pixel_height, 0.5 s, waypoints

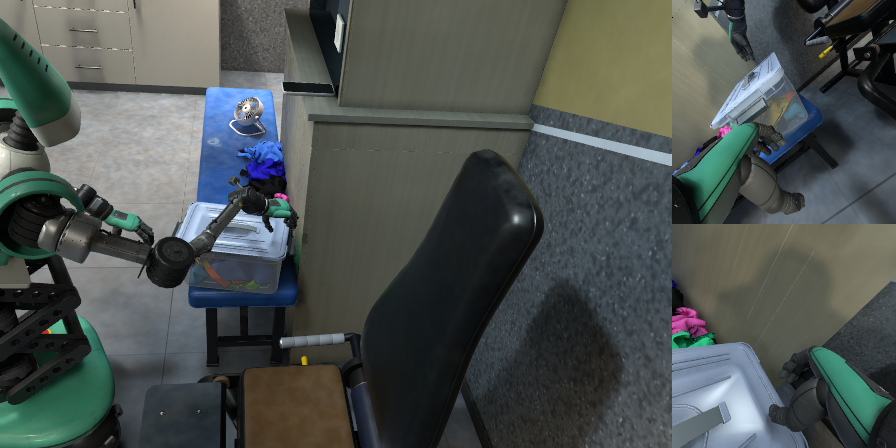R -58 1069 1422, 12 97 20, 82 -22 54, 40, tips 15 19 125, 21 74 125, 4 74 126, -13 75 122, -28 76 110. L -513 1205 1414, 18 98 0, -98 18 -5, 73, tips 15 -3 124, 21 -91 125, 4 -91 125, -13 -91 122, -28 -93 108. Base. Camera 1300, 7 59 80, 99 -11 0

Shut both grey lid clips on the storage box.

R296233214513547502500t500500500i500500500m500500500l500500500 L134246095500500500500t500500500i499500500m500500500l500500500 B500500500
